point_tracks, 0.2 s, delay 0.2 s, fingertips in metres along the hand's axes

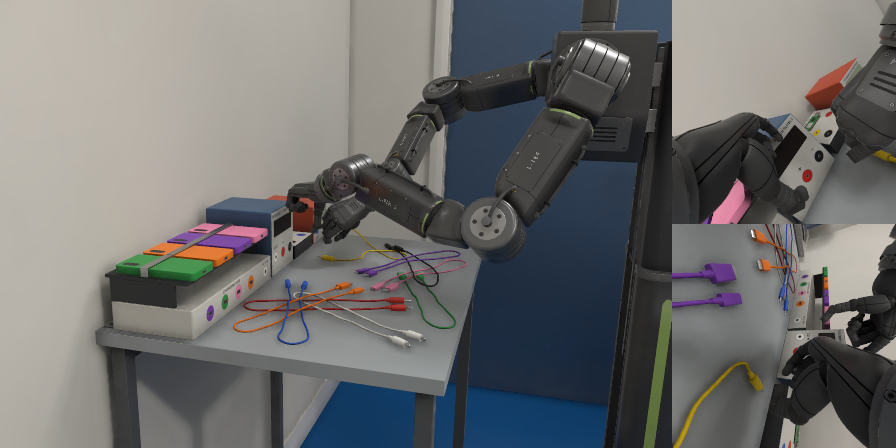R -12 40 1466, -50 67 54, -63 15 -77, 6, tips 15 26 91, 15 53 92, 5 37 62, -8 33 55, -18 32 50. L -71 -10 1370, -30 80 52, 62 58 -54, 44, tips 13 0 101, 13 -78 102, 6 -36 63, -8 -34 56, -17 -33 50. Base. Camera 1255, 1 -97 -24
0: (357.5, 204.0, 1.401)
1: (333.4, 239.6, 1.475)
2: (326.2, 241.6, 1.456)
3 thumb: (0.015, 0.026, 0.091)
4 index: (0.015, 0.053, 0.092)
5 middle: (0.005, 0.037, 0.062)
6 ring: (-0.008, 0.033, 0.055)
7 little: (-0.018, 0.032, 0.050)
10: (317.5, 170.2, 1.308)
11: (310.3, 226.9, 1.353)
12: (292.4, 209.6, 1.387)
13 thumb: (0.013, 0.000, 0.101)
14 index: (0.013, -0.078, 0.102)
15 middle: (0.006, -0.036, 0.063)
16 ring: (-0.008, -0.034, 0.056)
17 little: (-0.017, -0.033, 0.050)
base: (0.000, 0.000, 0.000)

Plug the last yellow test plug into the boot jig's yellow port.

0: (360.4, 214.9, 1.409)
1: (334.5, 250.2, 1.480)
2: (327.9, 252.4, 1.458)
6 ring: (-0.008, 0.034, 0.055)
7 little: (-0.018, 0.033, 0.049)
10: (317.4, 170.3, 1.308)
11: (310.2, 226.9, 1.352)
12: (292.4, 209.6, 1.387)
13 thumb: (0.013, -0.001, 0.101)
14 index: (0.013, -0.078, 0.101)
17 little: (-0.018, -0.033, 0.049)
